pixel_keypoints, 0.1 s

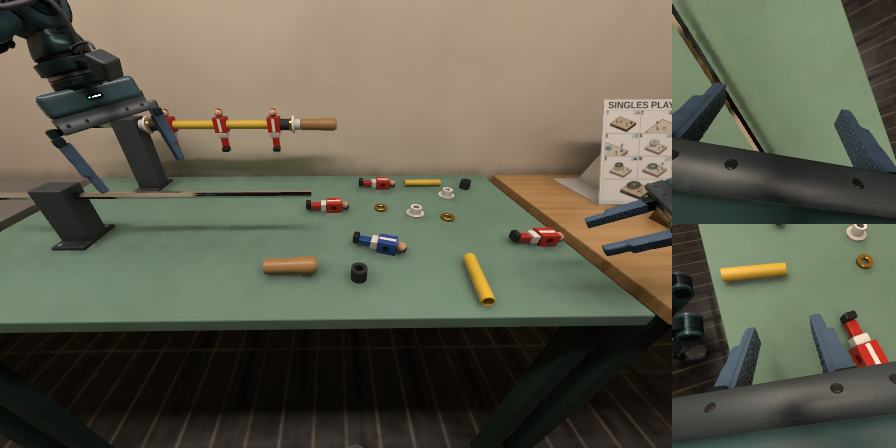R 451 17 433, -73 36 59, 18 -73 66, 51. L -319 -93 422, 22 80 57, -63 56 -54, 110. Base. Head 4 33. Camera 373, 0 -84 -55

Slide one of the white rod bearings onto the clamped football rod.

R868471500 L250294501261442501343390501 B554524508 E500499
